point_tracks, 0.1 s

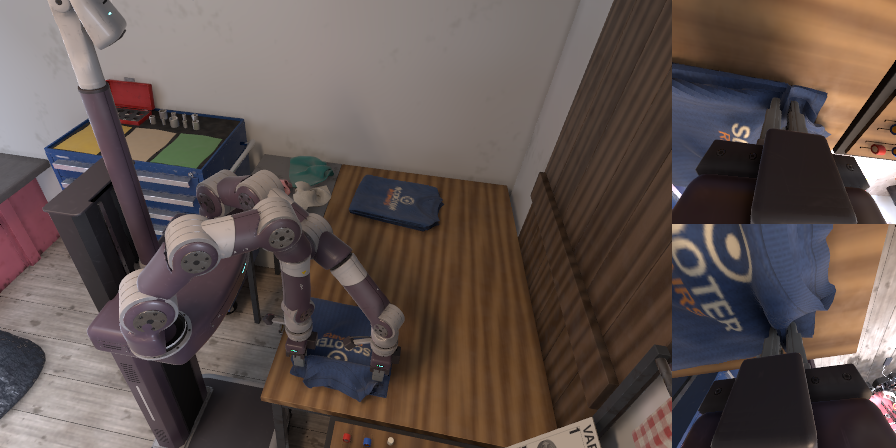R -99 373 1181, -3 77 63, -19 62 -76, 12. L 115 404 1155, -4 78 63, -19 61 -77, 13. Base. Camera 1865, 3 -77 -64
0: (298.2, 331.2, 1.105)
1: (300.8, 352.9, 1.193)
2: (297.9, 362.7, 1.169)
10: (382.0, 345.6, 1.080)
11: (376.6, 377.4, 1.143)
12: (378.0, 366.7, 1.168)
base: (0.000, 0.000, 0.000)

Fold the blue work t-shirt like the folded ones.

0: (298.1, 331.9, 1.107)
1: (300.4, 354.2, 1.193)
2: (298.0, 362.4, 1.173)
10: (381.8, 346.3, 1.084)
11: (376.3, 376.6, 1.150)
12: (377.5, 367.9, 1.170)
